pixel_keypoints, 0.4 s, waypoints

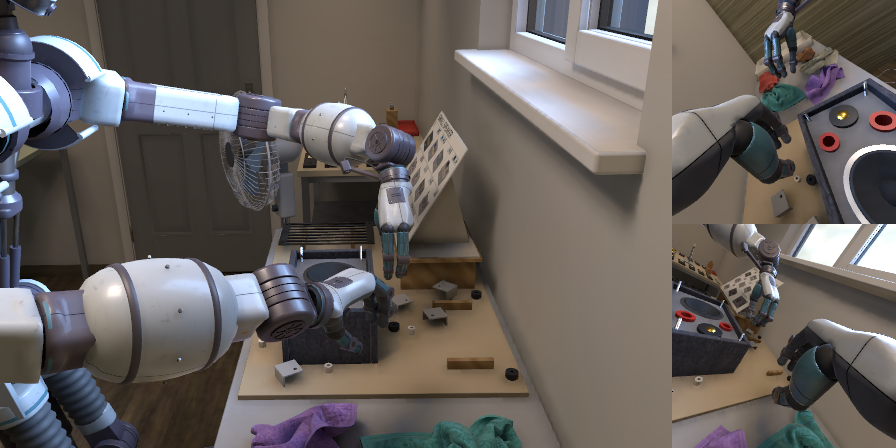R 49 176 1062, 34 69 63, 59 -68 43, 40, tips 21 27 153, 33 88 155, 9 88 155. L 114 85 1315, 3 95 32, -12 -32 94, 30, tips 21 -33 153, 33 -83 155, 9 -83 155. Base. Camera 1588, -3 -93 -37

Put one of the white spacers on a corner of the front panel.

R505588500519674501537637499t500499500m500500500 L574542525571610530578629527t500501500i500500500m500500500 B500500500
